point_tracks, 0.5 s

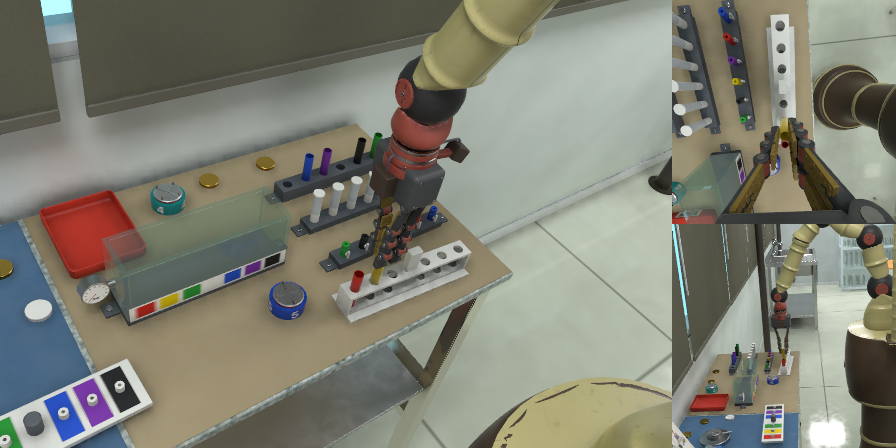R 71 37 941, -15 71 69, 52 65 -55, 13. Camera 782, 16 -71 -69
0: (400.8, 187.3, 0.859)
1: (376.6, 240.1, 0.951)
2: (389.2, 255.2, 0.932)

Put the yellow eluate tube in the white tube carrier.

0: (394.6, 208.4, 0.885)
1: (372.3, 258.7, 0.976)
2: (382.8, 271.7, 0.960)
